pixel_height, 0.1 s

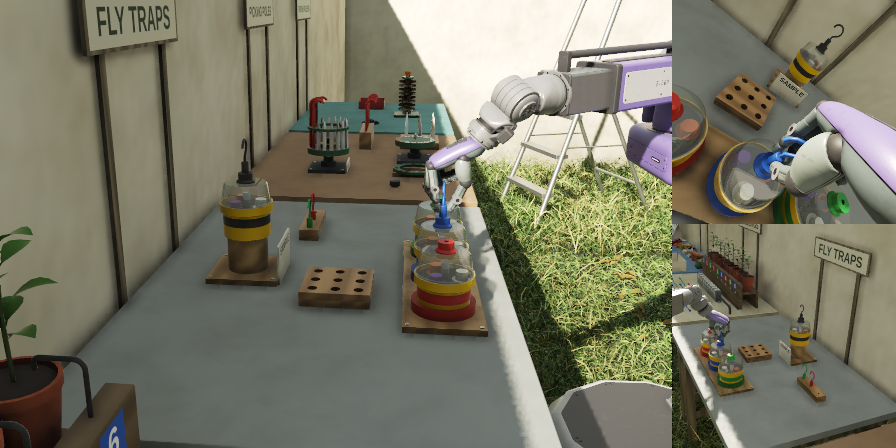R 205 362 1255, -2 100 -2, -98 -1 19, 5, tips 15 37 121, 24 60 122, 6 54 123, -8 28 65, -17 31 56. Base. Camera 521, 0 30 95, 100 0 0

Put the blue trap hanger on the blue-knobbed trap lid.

R443204158500500500501t500499500i500501500m500501500r499500500l500500501 B500500500
